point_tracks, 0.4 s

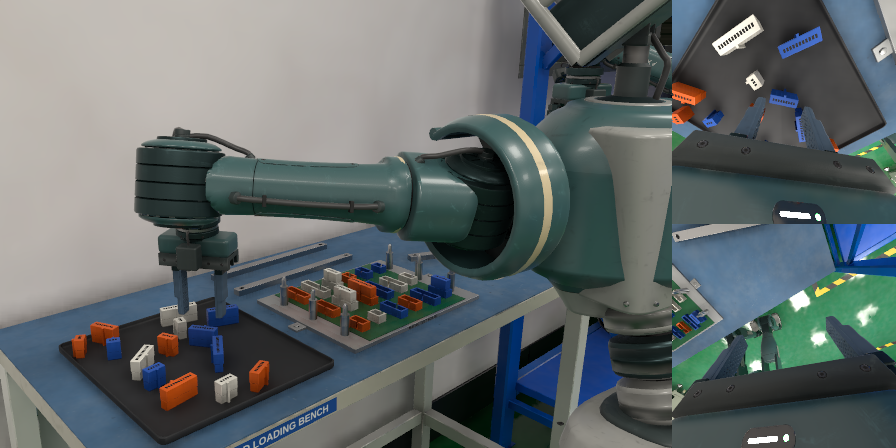R 474 -154 1265, -1 96 28, 90 -12 41, 110. L -209 130 999, -1 96 29, 98 7 -19, 51. Base. Camera 483, 1 -96 -29
0: (581.8, 83.1, 1.230)
1: (549.6, 147.4, 1.238)
2: (598.9, 143.0, 1.291)
10: (196.7, 232.9, 0.964)
11: (222.4, 308.2, 0.992)
12: (179.8, 304.1, 1.005)
base: (0.000, 0.000, 0.000)

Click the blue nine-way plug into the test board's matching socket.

0: (581.7, 83.3, 1.230)
1: (549.6, 147.5, 1.238)
2: (598.9, 143.1, 1.291)
10: (196.6, 237.2, 0.965)
11: (222.0, 312.5, 0.993)
12: (179.5, 308.1, 1.007)
